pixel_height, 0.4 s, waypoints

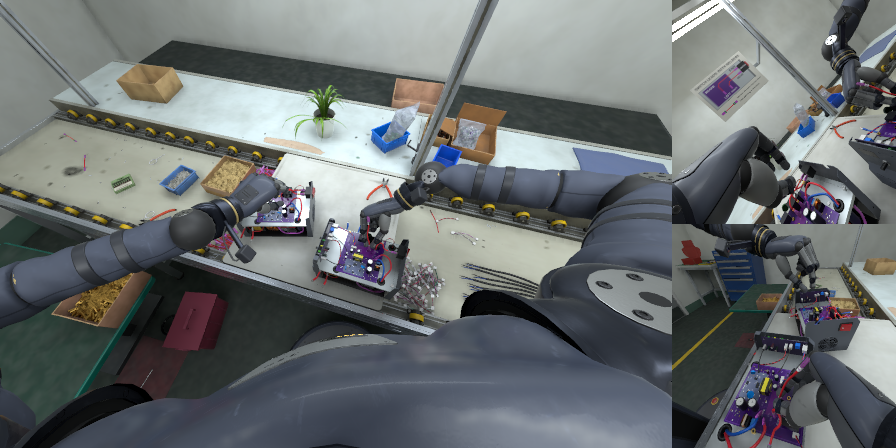R 89 544 260, -14 79 -59, -93 11 36, 0, tips 15 37 124, 16 53 126, 6 45 63, -10 43 56, -22 42 51. L -135 461 344, 26 84 48, -58 54 -62, 2, tips 15 -34 124, 16 -58 124, 6 -43 72, -10 -40 65, -22 -39 58. Base. Head -13 60. Camera 730, 0 86 51, 100 0 0

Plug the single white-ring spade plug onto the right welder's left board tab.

R368242184t501511496i502488495m500500500r500500500l501499501 L282198269499499499503t500501501i499497501m500500501r500500501l500500501
